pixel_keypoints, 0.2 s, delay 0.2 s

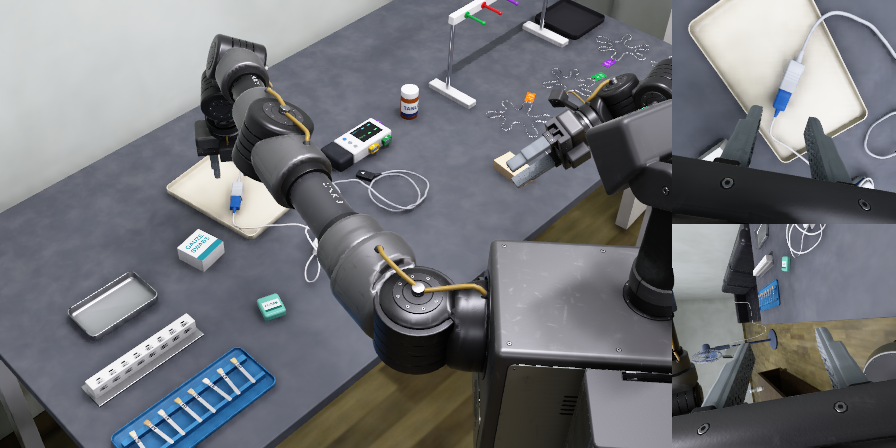R 303 -87 1585, -83 55 7, 29 33 90, 60. L -195 -102 1776, -1 57 82, 99 -10 9, 42. Camera 1262, -1 -72 -70

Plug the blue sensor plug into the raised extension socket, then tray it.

R740361501 L389344493411406494378411493
